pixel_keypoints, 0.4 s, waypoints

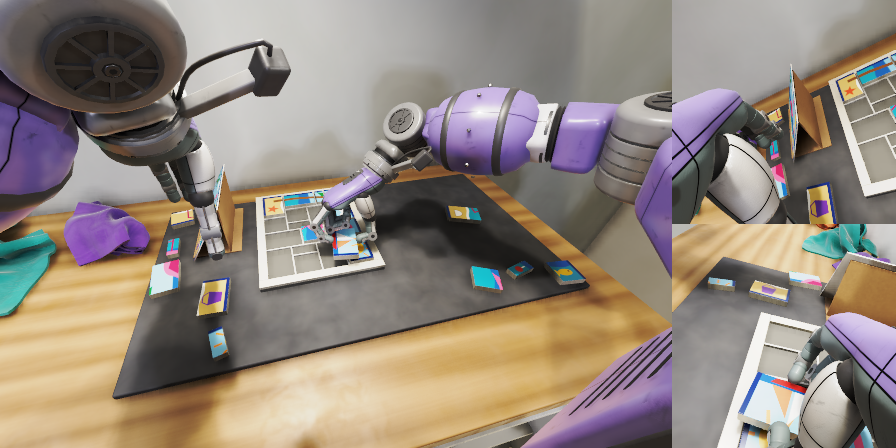R 16 37 515, -1 94 34, -100 2 -6, 24, tips 16 20 107, 17 73 108, 6 44 65, -10 42 58. L -148 -10 322, 0 77 64, 48 56 -67, 96, tips 15 12 123, 21 -106 124, 4 -106 125, -13 -107 122. Base. Head -28 40. Camera 405, 0 -77 -64

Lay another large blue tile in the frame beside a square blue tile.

R492436501504531506488535500t501504500i501496499m500500500r500500500 L329321497379532498362448498 B500500500
